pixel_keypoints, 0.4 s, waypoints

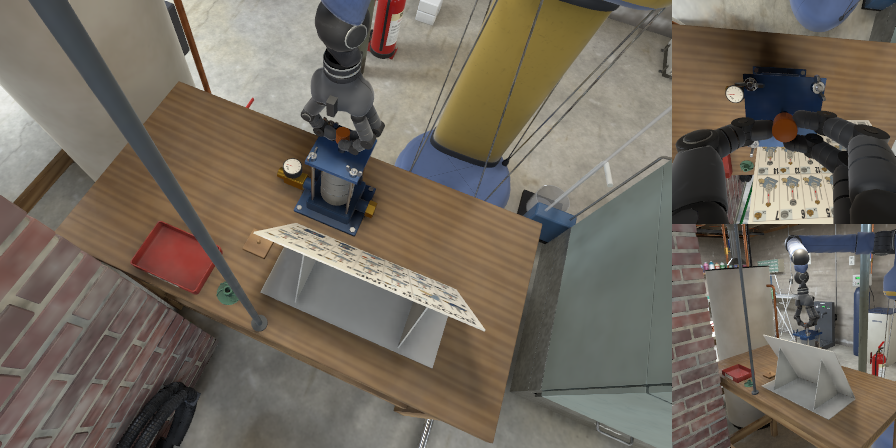R 11 -167 782, 1 44 90, 91 36 -18, 13, tips 0 -21 159, 15 19 161, -15 10 159. Base. Camera 900, 6 -41 -91

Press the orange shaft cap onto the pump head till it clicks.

R505316512500377509509382512t500511494i500486493m500498500 B500500500
